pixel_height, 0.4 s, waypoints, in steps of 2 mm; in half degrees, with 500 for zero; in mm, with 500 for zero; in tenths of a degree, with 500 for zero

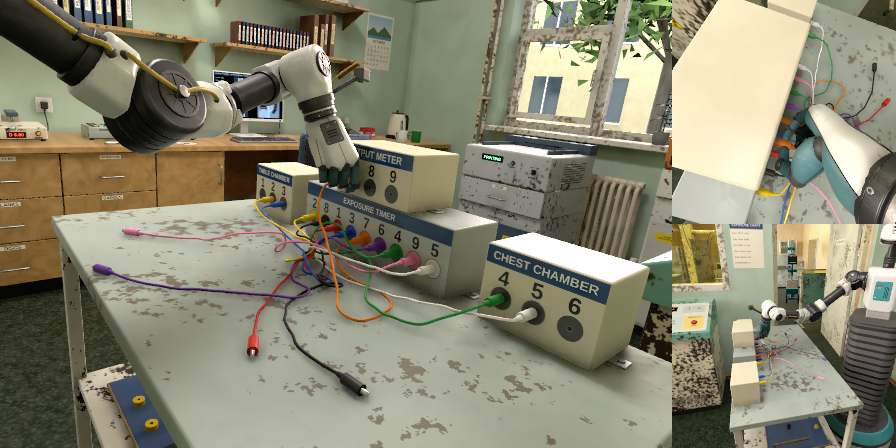R 25 172 875, 7 85 52, 49 42 -76, 0, tips 16 36 106, 19 58 108, 7 45 63, -10 43 56, -22 41 51. Base. Camera 1109, 2 27 96, 100 -8 0

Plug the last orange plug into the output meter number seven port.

R344183470501500499499t504522484i505476482m500500500r500500500l501500500 B500500500
